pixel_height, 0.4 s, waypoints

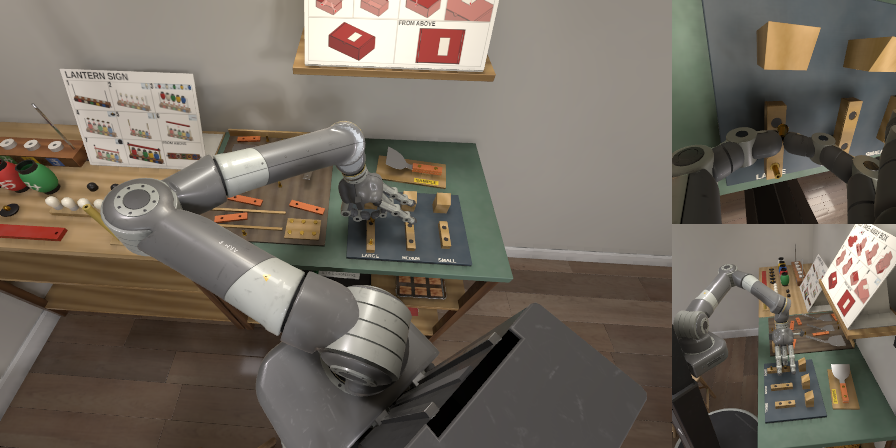R 102 708 506, 30 95 -2, 95 -31 -6, 1, tips 0 -14 158, 30 113 167, 0 10 160, -30 111 168. Base. Head -40 56. Camera 771, 0 83 56, 100 0 0

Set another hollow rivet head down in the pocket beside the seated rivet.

R370216061500500499499t500501499i500504497m500496498r500500500 B500500500
